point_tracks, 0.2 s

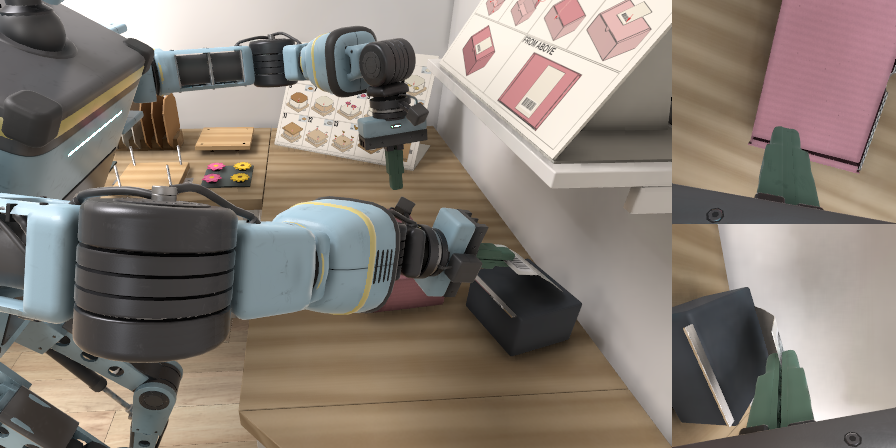R 236 46 652, 90 8 43, 28 -86 -43, 0. L 109 -77 839, 12 91 39, -98 18 -13, 0. Base. Camera 517, 2 -85 -53
0: (432.7, 251.3, 0.601)
1: (498.2, 261.6, 0.656)
2: (504.3, 249.8, 0.648)
10: (390.2, 114.9, 0.792)
11: (389.7, 181.9, 0.838)
12: (400.3, 180.1, 0.840)
base: (0.000, 0.000, 0.000)

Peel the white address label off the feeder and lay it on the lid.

0: (449.3, 234.6, 0.595)
1: (514.0, 246.5, 0.650)
2: (520.4, 234.4, 0.642)
10: (390.2, 115.0, 0.792)
11: (389.7, 182.1, 0.838)
12: (400.3, 180.2, 0.840)
